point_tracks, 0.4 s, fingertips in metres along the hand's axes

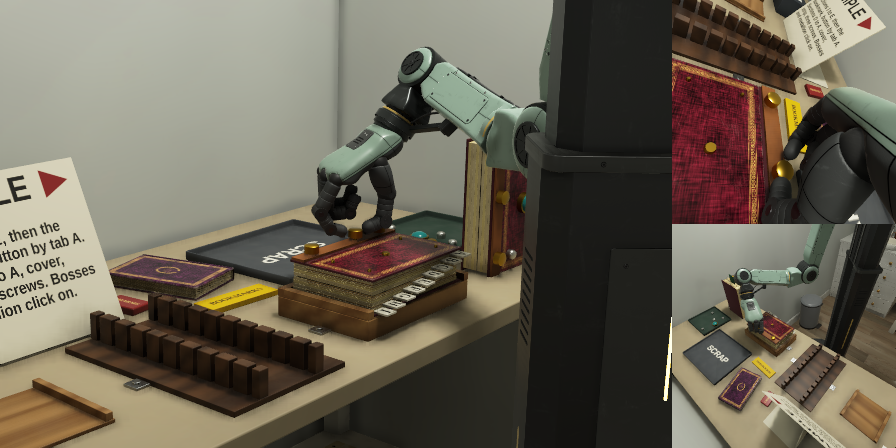R 26 18 1662, -2 97 26, -93 8 -37, 12, tips 22 34 129, 24 78 131, 8 52 89, -13 48 80. Base. Camera 535, 1 -97 -26
0: (354.2, 155.5, 1.632)
1: (362.4, 233.9, 1.668)
2: (342.7, 235.8, 1.657)
3 thumb: (0.022, 0.034, 0.129)
4 index: (0.024, 0.078, 0.131)
5 middle: (0.008, 0.052, 0.089)
6 ring: (-0.013, 0.048, 0.080)
base: (0.000, 0.000, 0.000)

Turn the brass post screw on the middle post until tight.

0: (354.7, 156.1, 1.632)
1: (360.8, 234.8, 1.668)
2: (345.4, 236.1, 1.659)
3 thumb: (0.023, 0.037, 0.129)
4 index: (0.024, 0.072, 0.131)
6 ring: (-0.013, 0.048, 0.079)
